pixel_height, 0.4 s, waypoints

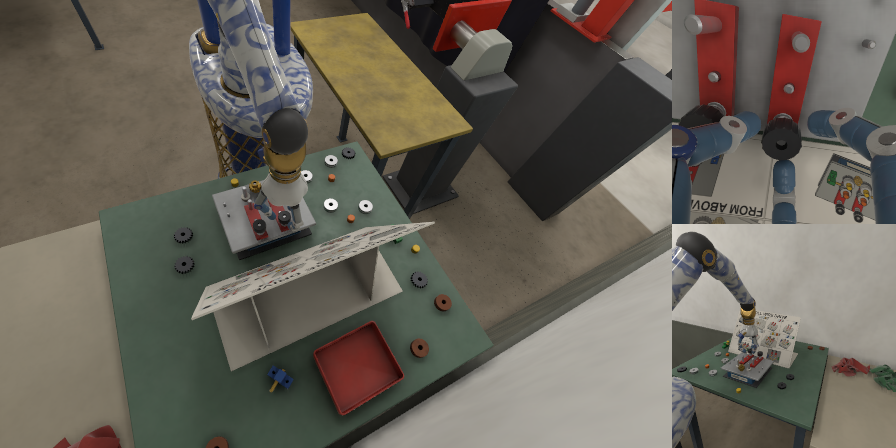R -42 626 395, -2 100 -1, 100 2 8, 40, tips 0 -28 146, 25 14 147, -24 14 146. Base. Camera 725, 10 85 52, 99 -12 0

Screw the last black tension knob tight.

R284215097502398501499t500500500i500500500m500500500 B500500500
